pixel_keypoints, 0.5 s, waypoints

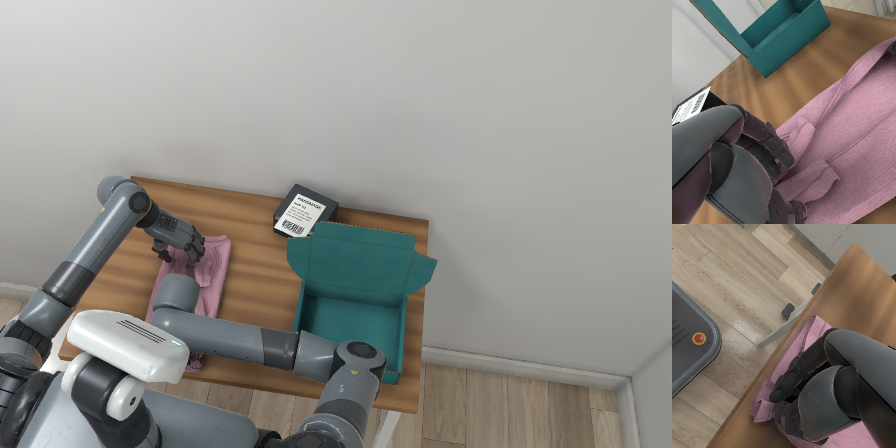R -302 275 1378, 43 58 70, -90 17 41, 0, tips 16 43 122, 24 56 125, 6 56 124, -13 50 121. L -352 80 1494, -7 59 80, -99 -13 1, 33, tips 16 -22 123, 26 -72 124, 6 -72 125, -15 -72 121. Base. Camera 1323, 8 -59 -81

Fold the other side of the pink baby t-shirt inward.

R330652489366693494344693497t501479502i501516500m500514500r498520500 L332497490327542490351546491t500500501i499501500m500500501r500500500 B500500500
